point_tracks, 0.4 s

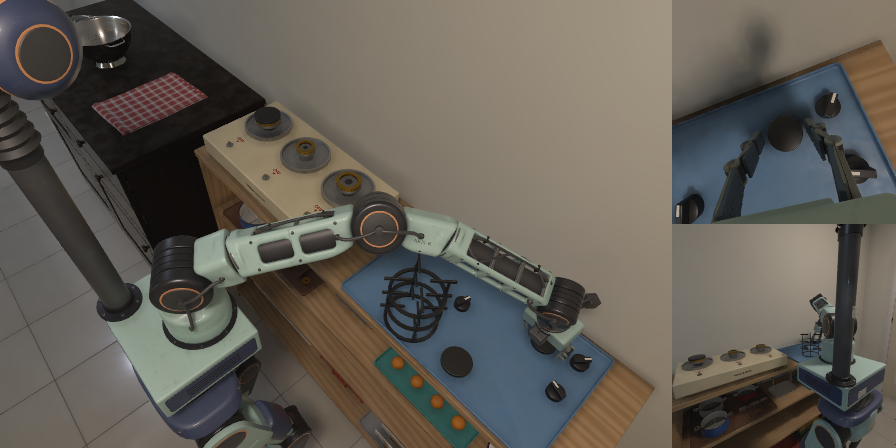R 475 262 1034, 29 45 84, 58 62 -53, 71. Base. Camera 980, 1 -65 -76
0: (549.9, 324.3, 0.933)
1: (528.1, 323.4, 1.059)
2: (561.1, 353.6, 1.010)
base: (0.000, 0.000, 0.000)

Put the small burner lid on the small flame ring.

0: (550.4, 324.3, 0.932)
1: (535.5, 329.9, 1.047)
2: (553.8, 346.4, 1.021)
